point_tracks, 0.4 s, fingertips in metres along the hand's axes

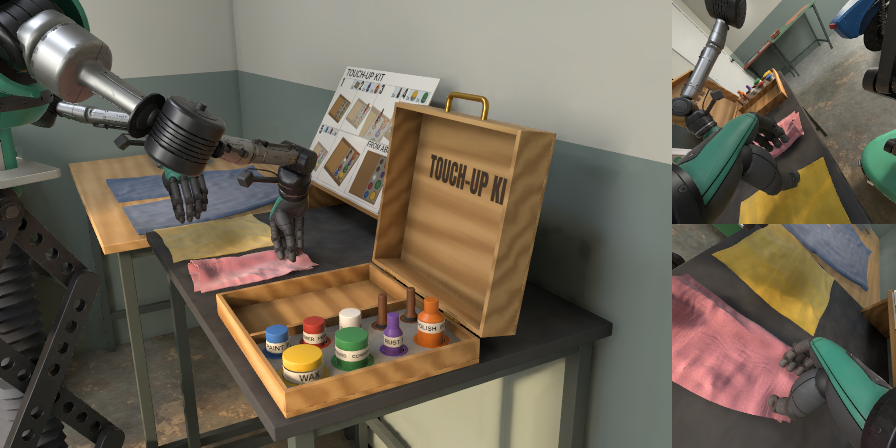R -102 64 1372, 14 99 9, -37 -3 93, 45, tips 15 17 124, 21 76 125, 4 77 125, -12 77 121, -28 80 109. L -331 -19 1404, 12 98 15, -41 -9 91, 45, tips 15 -17 125, 21 -77 125, 4 -77 125, -13 -77 122, -28 -79 109. Base. Camera 509, -3 -95 -31
0: (278.0, 196.7, 1.362)
1: (291.2, 254.6, 1.342)
2: (281.8, 252.4, 1.403)
3 thumb: (0.015, 0.017, 0.124)
4 index: (0.021, 0.076, 0.125)
5 middle: (0.004, 0.077, 0.125)
6 ring: (-0.012, 0.077, 0.121)
7 little: (-0.028, 0.080, 0.109)
10: (171.6, 158.3, 1.386)
11: (177.5, 213.0, 1.434)
12: (183.5, 215.4, 1.374)
13 thumb: (0.015, -0.017, 0.125)
14 index: (0.021, -0.077, 0.125)
15 middle: (0.004, -0.077, 0.125)
16 ring: (-0.013, -0.077, 0.122)
17 little: (-0.028, -0.079, 0.109)
base: (0.000, 0.000, 0.000)

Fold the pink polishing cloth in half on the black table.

0: (275.5, 181.6, 1.361)
1: (288.2, 239.8, 1.344)
2: (278.7, 237.1, 1.407)
3 thumb: (0.015, 0.016, 0.124)
4 index: (0.021, 0.080, 0.125)
6 ring: (-0.012, 0.078, 0.121)
7 little: (-0.027, 0.080, 0.109)
10: (171.5, 158.8, 1.400)
11: (176.7, 212.4, 1.450)
12: (182.9, 215.6, 1.391)
17 little: (-0.028, -0.080, 0.110)
